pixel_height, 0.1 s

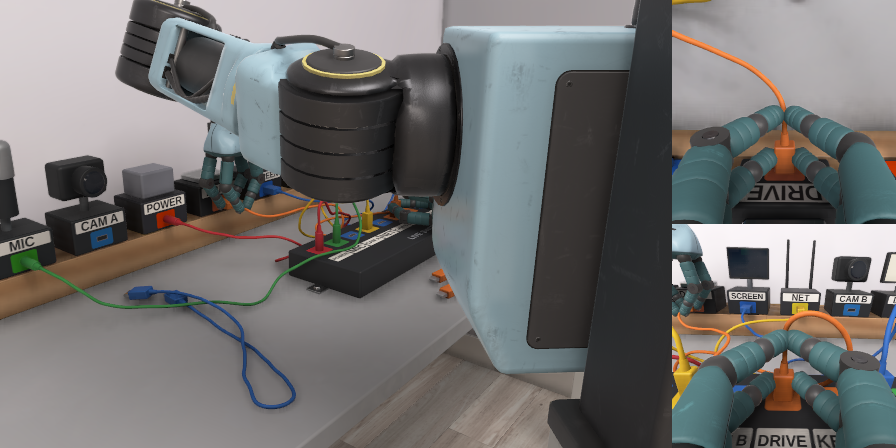R 108 290 1010, -79 -1 62, 62 -4 79, 0, tips 19 -2 130, 19 7 131, -19 12 131, -19 -13 131. L -163 294 986, 0 100 1, -62 1 -79, 0, tips 18 7 132, 19 -8 132, -19 -12 130, -19 14 131. Base. Camera 369, 0 32 95, 100 0 0

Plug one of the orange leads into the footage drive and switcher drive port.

R399195078500500500500t499532474i500455457m500456461r500545462 L234201074501500500500t500464472i500548453m500544462r500454461 B500500500
